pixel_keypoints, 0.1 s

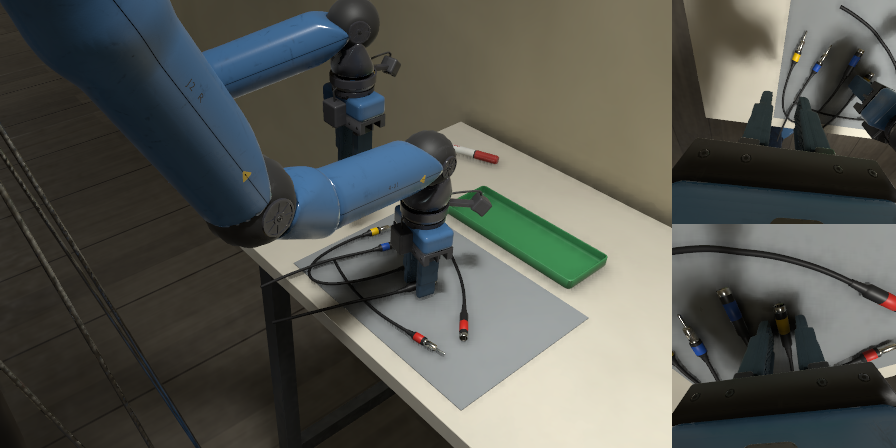R 130 89 1053, 2 80 60, 40 54 -74, 28. L 28 -102 1079, 2 80 60, 59 47 -65, 28. Base. Camera 1570, -2 -80 -60

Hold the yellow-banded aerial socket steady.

R586491500578578491585589510 L516301500 B500500500
